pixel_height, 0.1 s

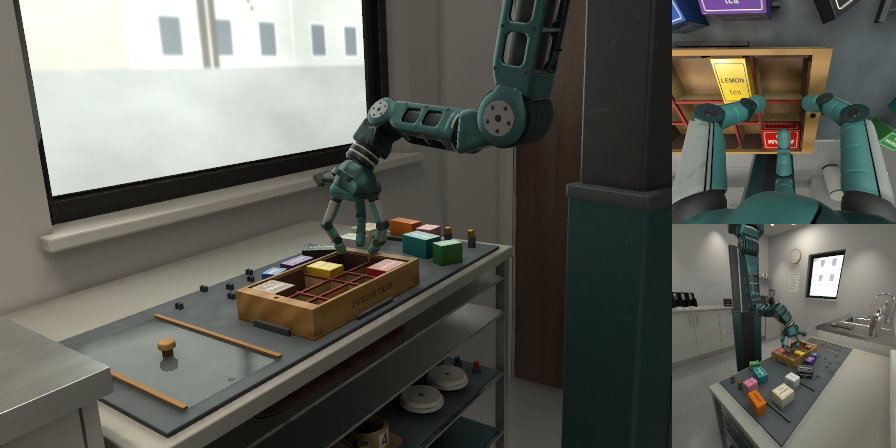R 25 293 1088, -2 100 1, 94 1 35, 50, tips 0 -33 152, 29 16 152, -29 17 153. Base. Camera 381, -1 22 97, 100 6 0

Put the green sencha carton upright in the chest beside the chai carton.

R385238088499499500501t500500500i500501500m499500500 B500500500
